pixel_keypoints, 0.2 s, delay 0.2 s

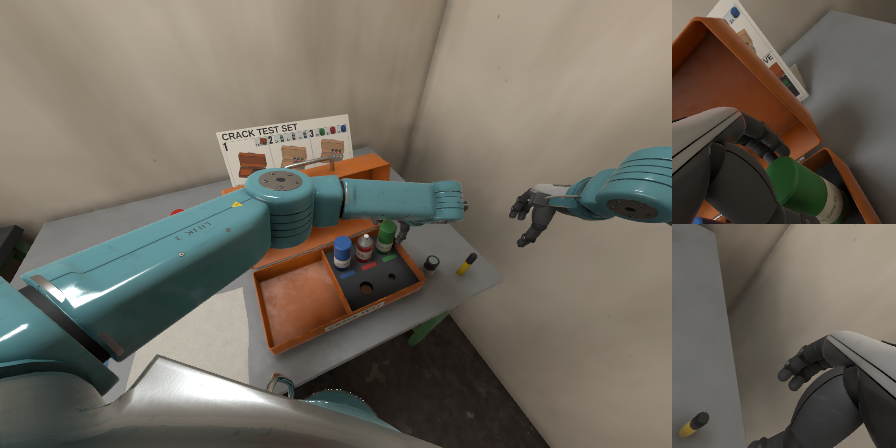R 394 6 480, 0 66 75, 36 -70 61, 66, tips 15 6 124, 21 87 126, 4 88 125. L 143 15 611, -2 65 76, 53 66 -54, 65, tips 15 -7 124, 21 -87 125, 4 -87 125. Base. Head 14 49. Camera 1406, 0 -66 -75

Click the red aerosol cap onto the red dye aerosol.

R724436500685527496679481504t500500500i500500500m500500500 L562450477564519475541484484t500501500i500499500m500499500 B500500500
